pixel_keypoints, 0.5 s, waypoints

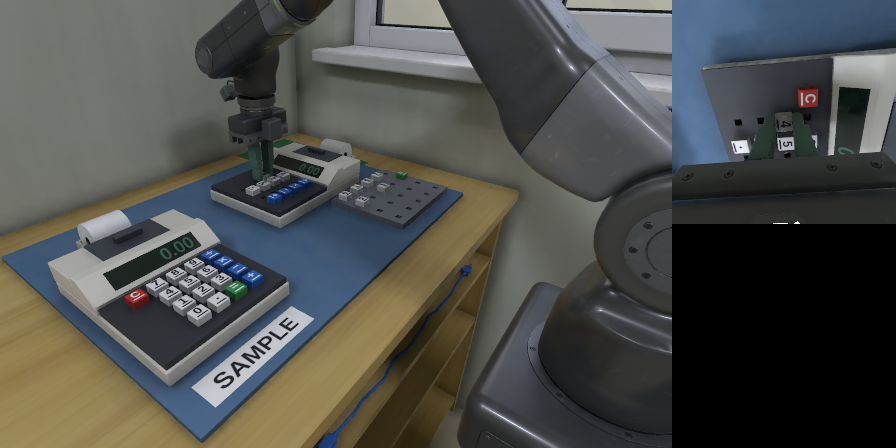R -147 -104 805, -1 87 50, 59 -40 70, 19. Base. Camera 377, 1 -86 -50

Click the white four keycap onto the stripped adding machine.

R422343507424432515431428498 B500500500
